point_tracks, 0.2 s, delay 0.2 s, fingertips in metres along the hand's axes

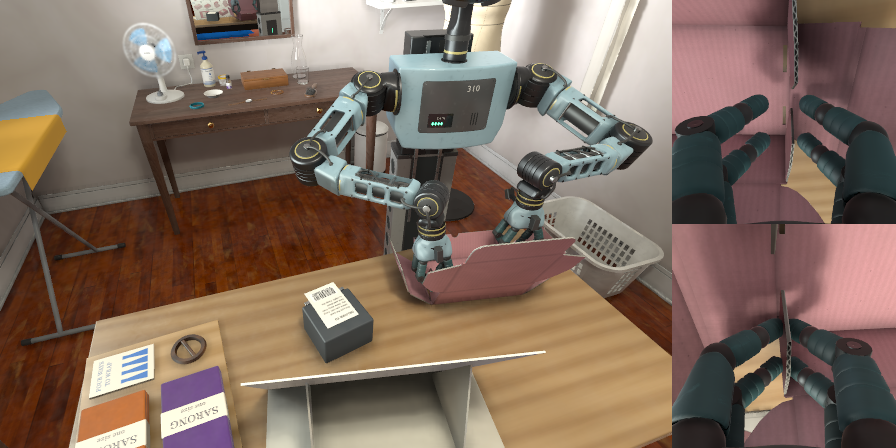R 233 138 951, 13 86 49, 98 -18 5, 0, tips 19 -7 131, 19 8 131, -19 7 131, -19 -7 131. L 449 60 995, 2 80 60, 99 -10 9, 24, tips 18 20 131, 19 -20 131, -19 -20 131, -19 20 131. Base. Camera 1520, -2 -80 -60
0: (431.0, 238.4, 0.892)
1: (427.5, 281.0, 0.951)
2: (435.6, 279.5, 0.952)
3 thumb: (0.019, -0.007, 0.131)
4 index: (0.019, 0.008, 0.131)
5 middle: (-0.019, 0.007, 0.131)
6 ring: (-0.019, -0.007, 0.131)
10: (525.9, 207.5, 0.924)
11: (521.3, 245.9, 0.997)
12: (504.9, 247.6, 0.993)
13 thumb: (0.018, 0.020, 0.131)
14 index: (0.019, -0.020, 0.131)
15 middle: (-0.019, -0.020, 0.131)
16 ring: (-0.019, 0.020, 0.131)
base: (0.000, 0.000, 0.000)

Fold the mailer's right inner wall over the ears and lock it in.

0: (431.0, 237.8, 0.894)
1: (428.0, 280.7, 0.952)
2: (436.1, 279.2, 0.953)
3 thumb: (0.019, 0.001, 0.128)
4 index: (0.019, -0.005, 0.125)
5 middle: (-0.019, -0.005, 0.125)
6 ring: (-0.019, 0.005, 0.125)
10: (521.6, 221.3, 0.947)
11: (517.5, 257.9, 1.021)
12: (501.5, 259.6, 1.017)
13 thumb: (0.018, 0.019, 0.131)
15 middle: (-0.019, -0.019, 0.131)
